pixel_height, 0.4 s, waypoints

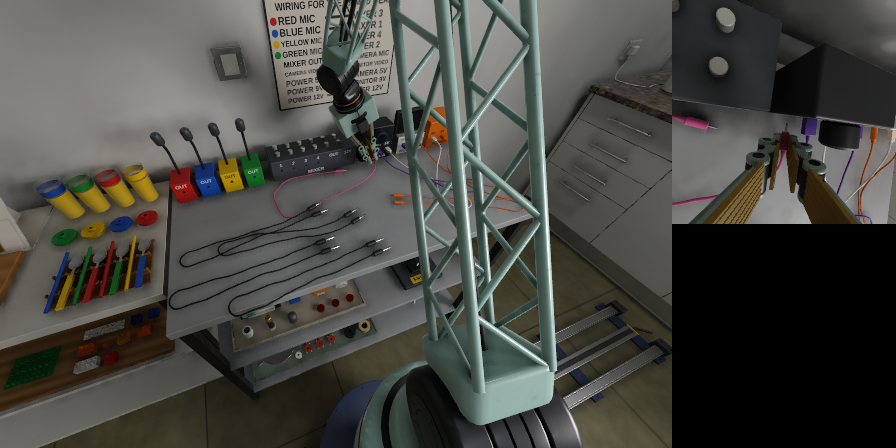R 126 549 842, 36 90 25, 85 -42 32, 10. Base. Head -22 47. Camera 607, 0 74 68, 100 0 0

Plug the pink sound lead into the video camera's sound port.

R368153058500500500490 B500500500
